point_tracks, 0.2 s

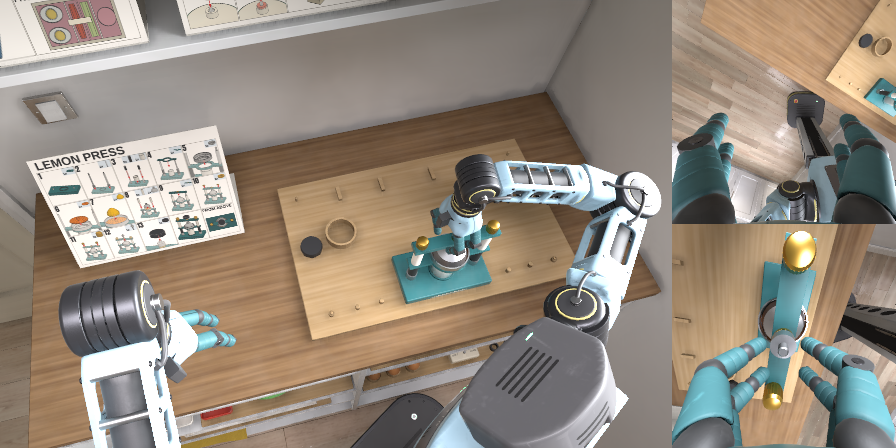R 244 26 1060, 0 46 89, 41 81 -42, 35, tips 18 -26 131, 19 25 131, -19 24 131, -19 -24 131. L -202 182 650, 0 46 89, 72 -61 32, 112, tips 19 66 131, 19 -66 131, -19 -66 131, -19 66 131. Base. Camera 2047, 0 -46 -89
0: (463.4, 207.5, 0.954)
1: (444.1, 224.8, 1.072)
2: (457.3, 246.0, 1.049)
3: (0.018, -0.026, 0.131)
4: (0.019, 0.025, 0.131)
5: (-0.019, 0.024, 0.131)
6: (-0.019, -0.024, 0.131)
10: (147.7, 340.1, 0.543)
11: (219.0, 329.0, 0.671)
12: (135.2, 400.7, 0.629)
13: (0.019, 0.066, 0.131)
14: (0.019, -0.066, 0.131)
15: (-0.019, -0.066, 0.131)
16: (-0.019, 0.066, 0.131)
base: (0.000, 0.000, 0.000)

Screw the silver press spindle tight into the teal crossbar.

0: (468.4, 212.0, 0.950)
1: (442.8, 234.5, 1.062)
2: (467.6, 244.5, 1.051)
4: (0.019, 0.026, 0.131)
6: (-0.019, -0.025, 0.131)
10: (147.8, 339.9, 0.543)
11: (219.1, 328.8, 0.671)
12: (135.3, 400.5, 0.629)
